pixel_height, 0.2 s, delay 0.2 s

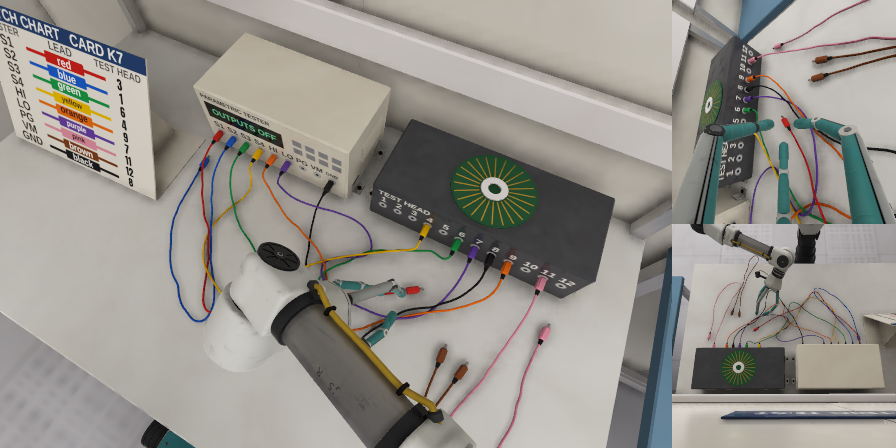R 89 631 172, 67 68 29, -63 73 -27, 35, tips 0 -24 199, 21 12 200, -21 12 200. Base. Camera 724, 0 89 45, 100 0 0

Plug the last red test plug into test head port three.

R397297063500527500500t500500500i500500500m500499500 B500500500
